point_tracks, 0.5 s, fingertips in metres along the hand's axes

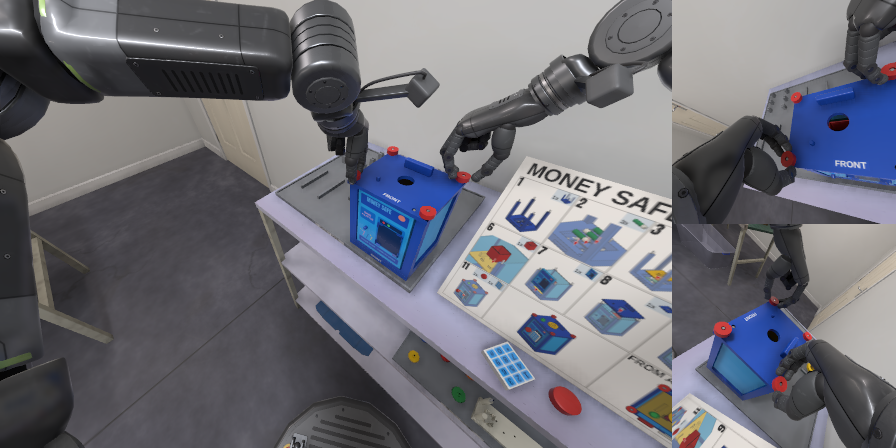R 236 -93 413, 5 69 72, -84 -36 41, 22, tips 14 28 123, 24 65 125, 6 65 124, -10 41 57, -22 42 51. L 35 -99 435, 4 69 72, -22 71 -67, 21, tips 15 -29 123, 24 -65 125, 6 -66 125, -10 -42 56, -22 -42 51. Base. Head 12 38. Camera 470, -3 -68 -73
0: (493.9, 100.7, 0.327)
1: (476.9, 175.0, 0.404)
2: (452.2, 168.8, 0.422)
3 thumb: (0.014, 0.028, 0.123)
4 index: (0.024, 0.065, 0.125)
5 middle: (0.006, 0.065, 0.124)
6 ring: (-0.010, 0.041, 0.057)
7 little: (-0.022, 0.042, 0.051)
10: (354.1, 104.6, 0.349)
11: (351.2, 177.5, 0.421)
12: (354.8, 165.5, 0.449)
13 thumb: (0.015, -0.029, 0.123)
14 index: (0.024, -0.065, 0.125)
15 middle: (0.006, -0.066, 0.125)
16 ring: (-0.010, -0.042, 0.056)
17 little: (-0.022, -0.042, 0.051)
base: (0.000, 0.000, 0.000)
head: (0.202, 0.663)

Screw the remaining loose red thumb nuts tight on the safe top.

0: (493.2, 102.0, 0.330)
1: (473.6, 170.1, 0.419)
2: (452.8, 174.6, 0.413)
3 thumb: (0.015, 0.027, 0.124)
4 index: (0.024, 0.066, 0.125)
5 middle: (0.006, 0.066, 0.125)
6 ring: (-0.010, 0.041, 0.061)
7 little: (-0.021, 0.040, 0.057)
10: (354.8, 105.1, 0.349)
11: (360.4, 176.3, 0.424)
12: (347.2, 167.0, 0.447)
13 thumb: (0.015, -0.029, 0.124)
14 index: (0.024, -0.063, 0.125)
15 middle: (0.006, -0.065, 0.125)
17 little: (-0.021, -0.041, 0.052)
